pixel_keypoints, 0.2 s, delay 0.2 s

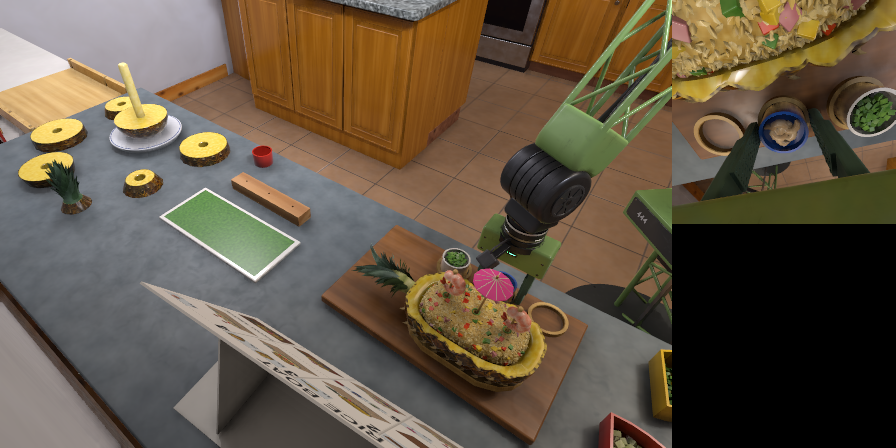R 297 117 766, 0 73 68, -77 -44 47, 62. Base. Camera 650, -1 -73 -69

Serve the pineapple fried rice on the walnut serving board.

R683505474 B500500500
